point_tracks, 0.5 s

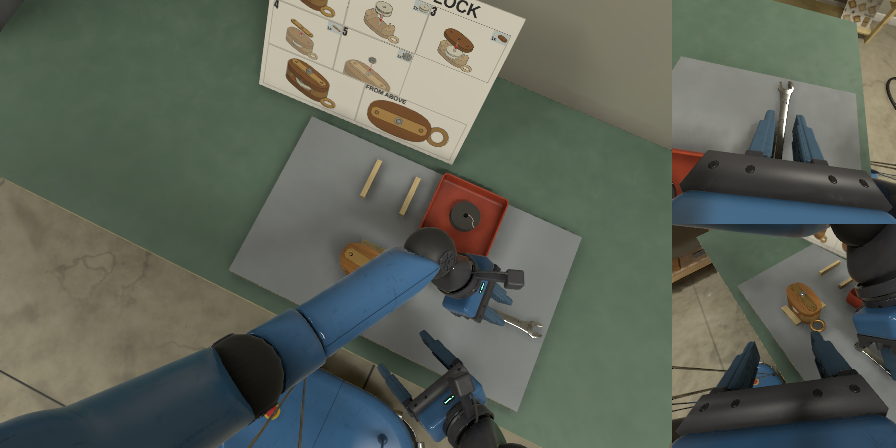R 110 205 796, -49 -46 74, 80 -58 16, 72. L 277 145 883, 64 46 61, -41 88 -23, 27. Base. Camera 950, 1 -25 -97
0: (458.0, 413.6, 0.707)
1: (382.7, 375.1, 0.789)
2: (429.3, 337.7, 0.804)
10: (463.3, 280.4, 0.809)
11: (492.7, 321.0, 0.877)
12: (502.1, 295.6, 0.888)
base: (0.000, 0.000, 0.000)

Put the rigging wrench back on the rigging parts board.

0: (459.9, 415.2, 0.694)
1: (383.1, 375.8, 0.775)
2: (430.5, 337.8, 0.790)
10: (450.1, 262.2, 0.741)
11: (481.7, 311.3, 0.808)
12: (494.8, 276.4, 0.822)
